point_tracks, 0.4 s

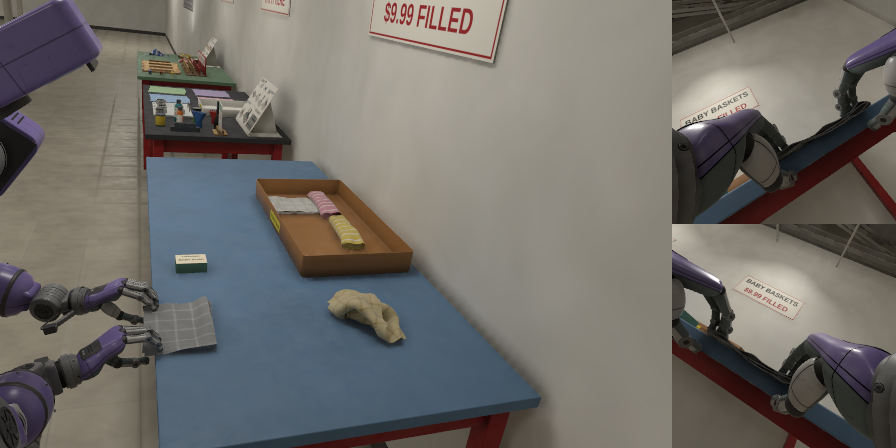R -389 263 1101, 66 33 68, 49 -87 -6, 30, tips 15 25 124, 21 70 125, 4 70 125, -13 70 121. L -436 206 1225, 82 51 26, -57 77 29, 29, tips 15 -26 124, 21 -69 125, 4 -70 125, -13 -68 122. Base. Camera 694, 12 -92 -37
0: (91.4, 339.5, 1.020)
1: (141.7, 360.3, 1.102)
2: (153.2, 339.6, 1.100)
3: (0.015, 0.025, 0.124)
4: (0.021, 0.070, 0.125)
5: (0.004, 0.070, 0.125)
6: (-0.013, 0.070, 0.121)
10: (97.5, 287.1, 1.193)
11: (141.1, 319.8, 1.232)
12: (151.1, 304.6, 1.218)
13: (0.015, -0.026, 0.124)
14: (0.021, -0.069, 0.125)
15: (0.004, -0.070, 0.125)
16: (-0.013, -0.068, 0.122)
base: (0.000, 0.000, 0.000)

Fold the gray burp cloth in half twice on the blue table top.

0: (91.4, 338.8, 1.019)
1: (141.9, 359.4, 1.102)
2: (153.0, 339.3, 1.099)
3: (0.015, 0.026, 0.123)
4: (0.021, 0.068, 0.125)
5: (0.004, 0.068, 0.125)
6: (-0.013, 0.065, 0.122)
10: (97.8, 287.0, 1.194)
11: (141.6, 319.3, 1.231)
12: (151.0, 305.1, 1.218)
13: (0.015, -0.030, 0.123)
14: (0.021, -0.068, 0.125)
15: (0.003, -0.070, 0.125)
16: (-0.013, -0.065, 0.122)
